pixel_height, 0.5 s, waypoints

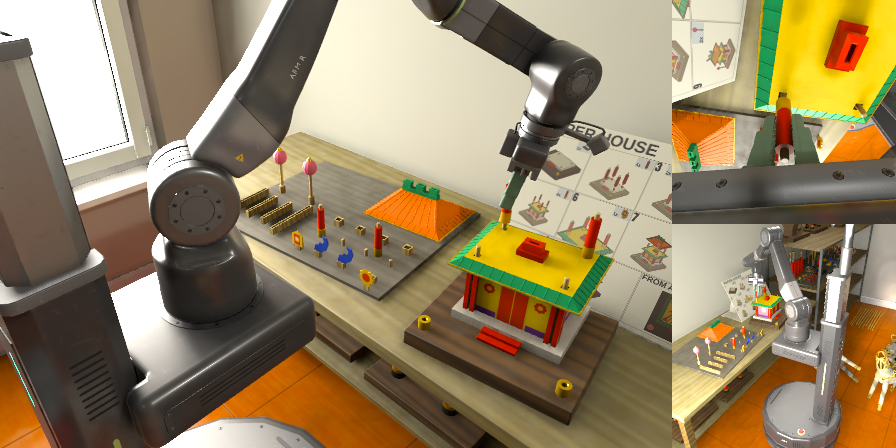R 285 434 794, -21 97 10, -41 1 -91, 15. Base. Camera 651, -1 52 86, 100 2 0

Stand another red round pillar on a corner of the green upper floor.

R507204205500500500496 B500500500
